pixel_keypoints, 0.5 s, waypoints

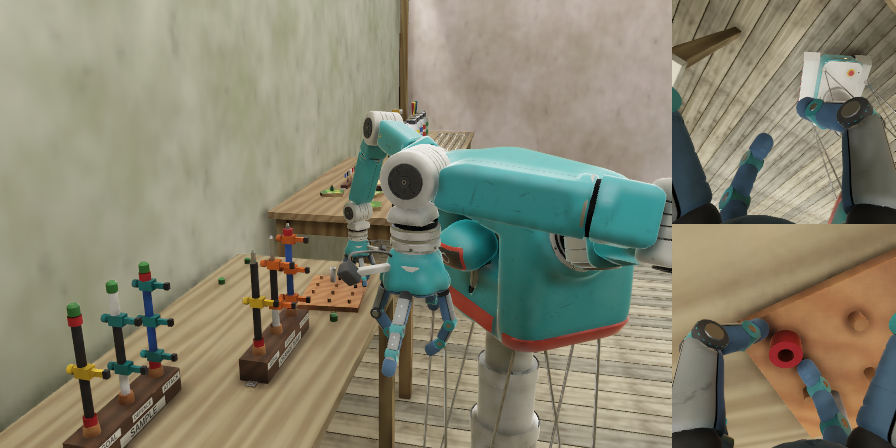R 71 166 1935, 2 96 28, -99 6 -14, 36, tips 0 -25 123, 96 0 108, 0 25 123, -92 0 112. L 97 149 777, 2 96 28, -92 -10 39, 30, tips 0 22 123, 96 0 109, 0 -22 123, -96 0 108. Base. Camera 728, -2 -96 -28

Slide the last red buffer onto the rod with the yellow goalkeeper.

R521523500528576499514578500t500505500i500500500m500495500r496500497 L577540500555670501597681499t500500500i500500500m500500500r500500500 B500500500
